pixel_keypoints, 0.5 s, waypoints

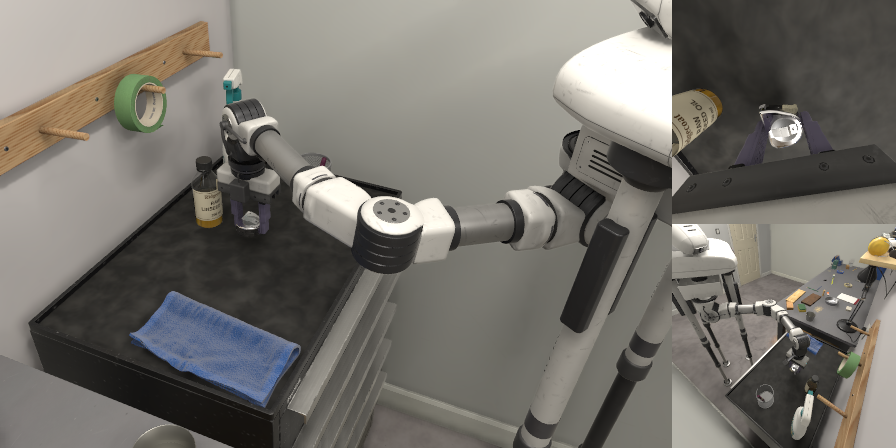R -167 -2 1180, -3 81 59, 92 25 -30, 46. Camera 754, 5 -81 -58

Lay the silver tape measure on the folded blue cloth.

R342504349337581359364595358
